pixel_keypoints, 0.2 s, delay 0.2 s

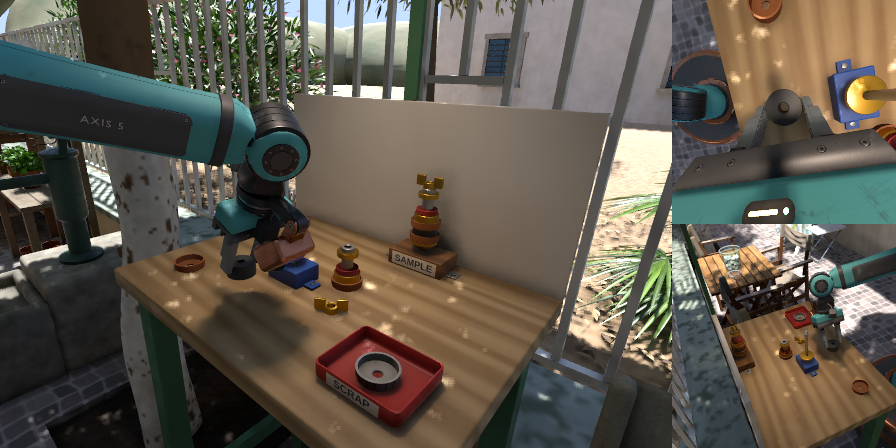R -156 59 658, -33 75 58, 67 -25 70, 49. Camera 366, 2 -94 -35

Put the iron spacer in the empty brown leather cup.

R380454612355538611383525593
